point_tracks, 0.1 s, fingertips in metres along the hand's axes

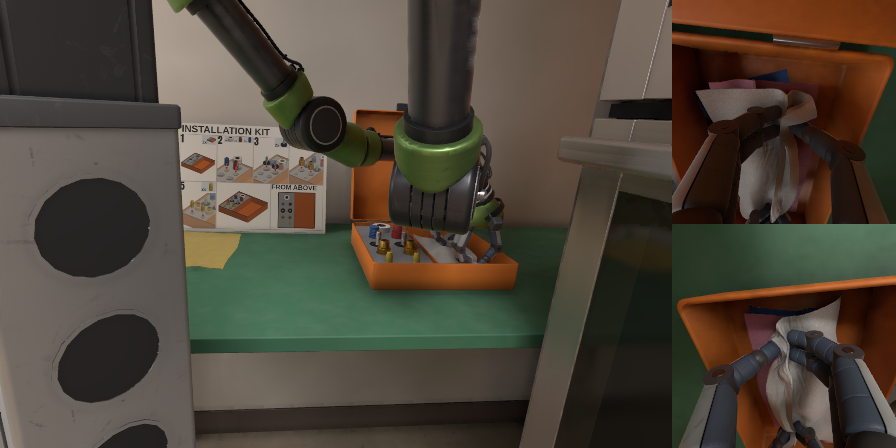R 306 88 862, -5 96 28, -99 -2 -11, 7, tips 0 -12 143, 12 12 145, -12 12 145. L 289 41 1024, -6 94 33, 99 2 11, 7, tips 0 14 144, 12 -10 146, -12 -10 145. Base. Camera 343, 5 -96 -27
0: (481.5, 210.5, 0.829)
1: (479.0, 263.0, 0.864)
2: (467.4, 262.9, 0.861)
3 thumb: (0.000, -0.012, 0.143)
4 index: (0.012, 0.012, 0.145)
5 middle: (-0.012, 0.012, 0.145)
10: (451.9, 194.4, 0.985)
11: (449.8, 238.7, 1.025)
12: (440.1, 238.5, 1.022)
13 thumb: (0.000, 0.014, 0.144)
14 index: (0.012, -0.010, 0.146)
15 middle: (-0.012, -0.010, 0.145)
base: (0.000, 0.000, 0.000)

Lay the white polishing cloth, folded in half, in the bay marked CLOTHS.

0: (481.5, 210.6, 0.829)
1: (484.1, 263.1, 0.865)
2: (462.2, 263.0, 0.859)
3 thumb: (0.000, -0.024, 0.145)
4 index: (0.012, 0.026, 0.147)
5 middle: (-0.012, 0.023, 0.147)
10: (451.9, 194.5, 0.985)
11: (454.3, 238.8, 1.027)
12: (435.6, 238.5, 1.021)
13 thumb: (0.000, 0.026, 0.146)
14 index: (0.012, -0.024, 0.147)
15 middle: (-0.012, -0.023, 0.147)
